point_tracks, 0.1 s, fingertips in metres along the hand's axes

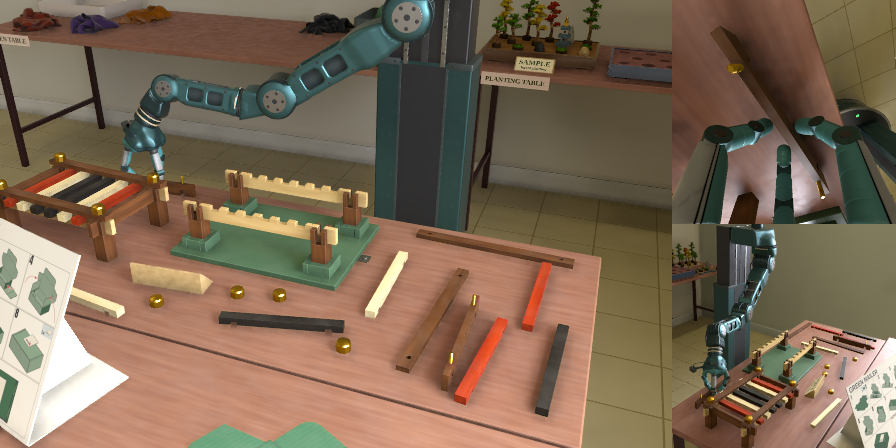R -457 -105 1671, 1 88 48, 98 -11 18, 32, tips 0 -24 152, 21 12 152, -21 12 152. Base. Camera 1466, 0 -88 -47
0: (142.9, 134.8, 1.614)
1: (139.0, 181.5, 1.666)
2: (160.6, 179.6, 1.676)
3 thumb: (0.000, -0.024, 0.152)
4 index: (0.021, 0.012, 0.152)
5 middle: (-0.021, 0.012, 0.152)
base: (0.000, 0.000, 0.000)

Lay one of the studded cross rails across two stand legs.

0: (143.4, 137.6, 1.618)
1: (139.4, 184.2, 1.670)
2: (160.9, 182.2, 1.679)
3 thumb: (0.000, -0.023, 0.152)
4 index: (0.020, 0.012, 0.152)
